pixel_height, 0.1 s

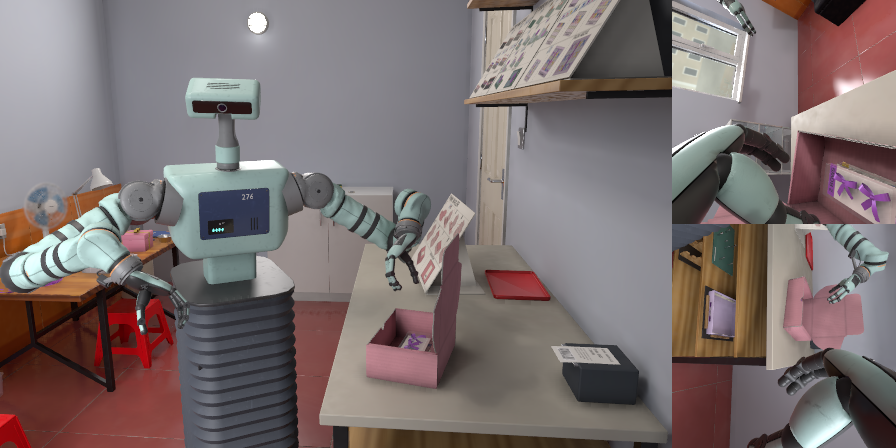R -346 400 983, 22 84 -49, 91 0 41, 56, tips 13 5 105, 18 73 105, 4 74 105. L 159 395 1215, 28 91 -31, 74 0 67, 56, tips 12 -5 105, 18 -73 105, 3 -74 105. Base. Camera 573, 0 20 98, 100 2 0

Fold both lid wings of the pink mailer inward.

R162324173500500500501t500500500i500500500m500500500 L405281178500500500501t500500500i500500500m500500500 B510490550
